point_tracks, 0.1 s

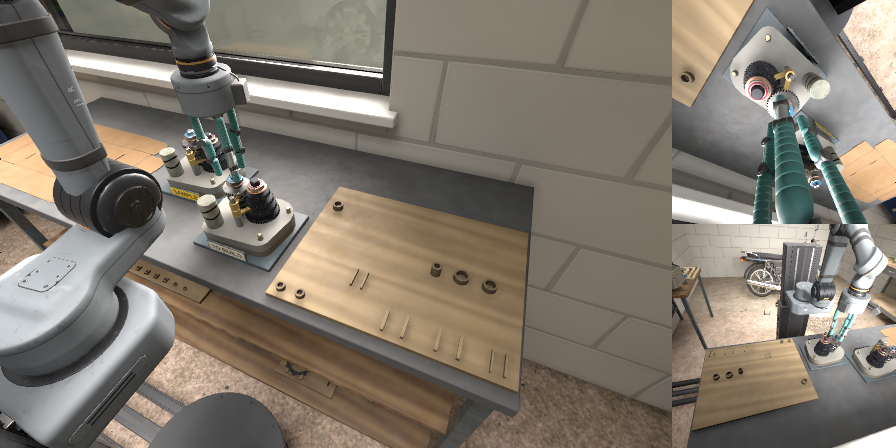R -222 -117 696, 4 71 70, -50 62 -60, 43. Base. Camera 557, -4 -71 -70
0: (213.2, 114.3, 0.612)
1: (240.5, 160.2, 0.715)
2: (219.7, 175.7, 0.677)
base: (0.000, 0.000, 0.000)

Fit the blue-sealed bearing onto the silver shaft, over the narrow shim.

0: (204.2, 101.1, 0.584)
1: (239.9, 146.8, 0.698)
2: (204.9, 171.6, 0.637)
